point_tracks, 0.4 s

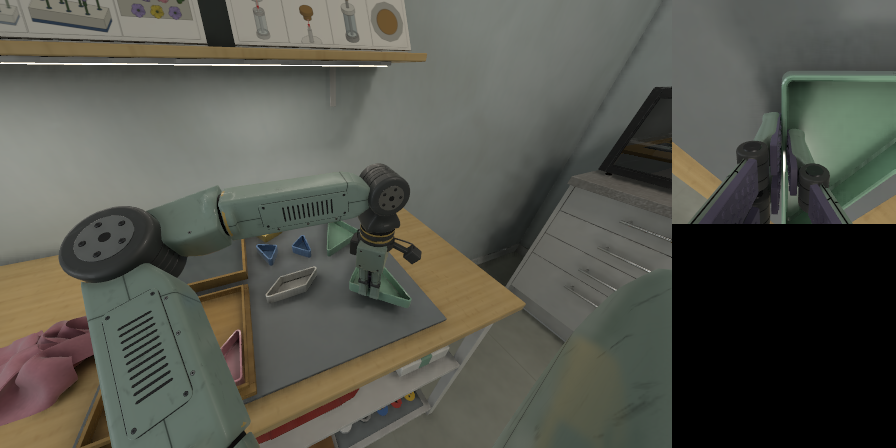R 77 145 508, 0 83 56, 37 -52 77, 3. Base. Camera 472, 0 -83 -56
0: (373.9, 246.4, 0.441)
1: (367.5, 290.9, 0.499)
2: (370.1, 283.4, 0.517)
base: (0.000, 0.000, 0.000)

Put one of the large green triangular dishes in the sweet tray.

0: (338.6, 239.6, 0.415)
1: (337.9, 286.9, 0.475)
2: (338.3, 279.6, 0.491)
